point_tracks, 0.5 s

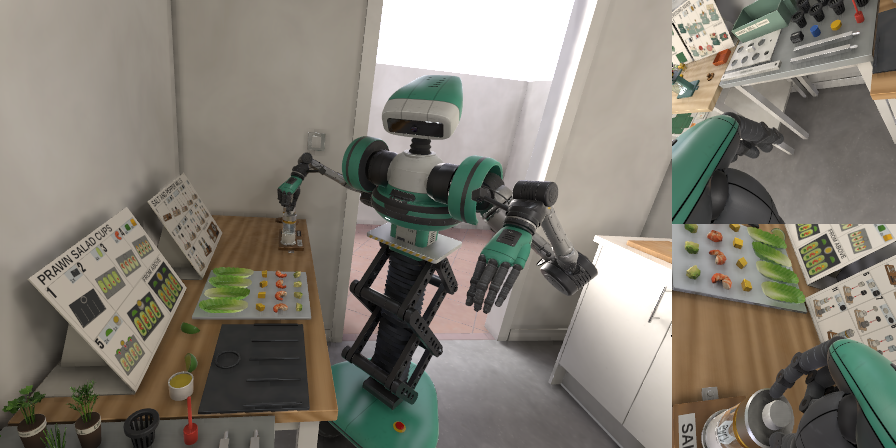R -188 -57 1459, -10 94 33, -49 24 -84, 14, tips 6 26 125, 24 67 126, 6 44 72, -10 41 63, -21 40 58. L 298 136 709, -10 94 33, 68 -18 71, 96, tips 15 12 123, 21 -106 124, 4 -106 125, -13 -107 122, -28 -104 102. Base. Camera 1397, 10 -94 -33
0: (291.1, 180.7, 1.420)
1: (291.9, 208.4, 1.473)
2: (286.9, 210.1, 1.444)
3: (0.006, 0.026, 0.125)
4: (0.024, 0.067, 0.126)
5: (0.006, 0.044, 0.072)
6: (-0.010, 0.041, 0.063)
7: (-0.021, 0.040, 0.058)
10: (498.6, 235.1, 0.669)
11: (494.2, 282.0, 0.750)
12: (472.0, 300.4, 0.668)
13: (0.015, 0.012, 0.123)
14: (0.021, -0.106, 0.124)
15: (0.004, -0.106, 0.125)
16: (-0.013, -0.107, 0.122)
17: (-0.028, -0.104, 0.102)
base: (0.000, 0.000, 0.000)

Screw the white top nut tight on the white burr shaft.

0: (291.1, 180.7, 1.419)
1: (290.9, 208.7, 1.467)
2: (288.0, 209.7, 1.450)
3: (0.006, 0.043, 0.123)
4: (0.024, 0.051, 0.123)
